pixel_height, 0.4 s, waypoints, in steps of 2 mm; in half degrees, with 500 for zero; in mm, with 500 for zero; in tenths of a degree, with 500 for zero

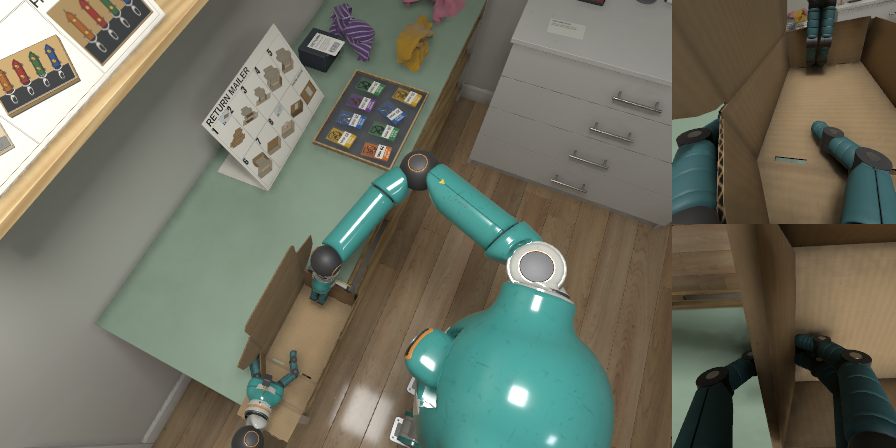R -93 1161 365, -9 100 4, -43 0 -90, 21, tips 0 -20 145, 12 19 145, -12 18 146. L -213 1159 194, 18 36 91, 94 23 -27, 60, tips 0 39 145, 12 -39 147, -12 -37 147. Base. Camera 2032, -5 90 44, 100 5 0

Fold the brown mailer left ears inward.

R324287434500500500479t500523490i500485495m500485495 L278351432499500502501t500503500i500504500m500501500 B500500500
